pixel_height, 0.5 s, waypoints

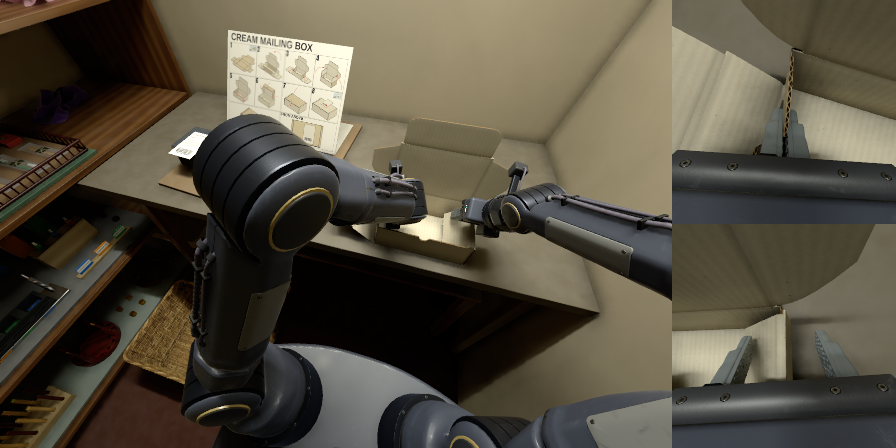R 327 490 398, 7 82 57, 97 8 -23, 66. L 133 528 447, 3 82 57, 100 1 -7, 3. Base. Head 16 52. Camera 546, 0 79 62, 100 0 0

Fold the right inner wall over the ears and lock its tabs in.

R469224036496506492499 L385213014501499499501 B500500500
